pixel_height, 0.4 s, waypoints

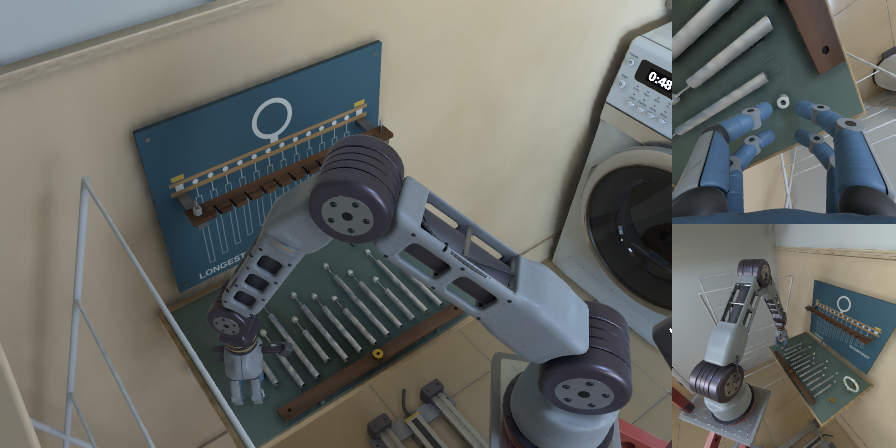R -179 1126 666, -1 100 0, 8 0 -100, 24, tips 18 -20 146, 18 20 147, -18 20 147, -18 -20 146. Base. Camera 1165, -1 71 70, 100 1 0

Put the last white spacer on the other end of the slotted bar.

R250392015500500500499t500500500i500500500m500500501r500501501 B500500500
